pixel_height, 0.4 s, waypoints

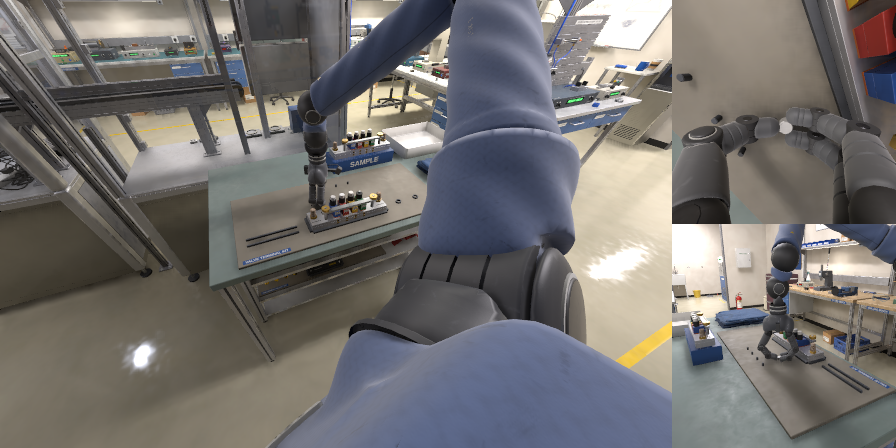R -64 571 717, 0 100 0, -13 0 -99, 6, tips 0 -17 158, 15 12 160, -15 12 160. Base. Head -48 44. Camera 585, 0 70 72, 100 0 0

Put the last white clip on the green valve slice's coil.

R322189068500495500494t500502499i500499500m500499500 B500500500 E500500
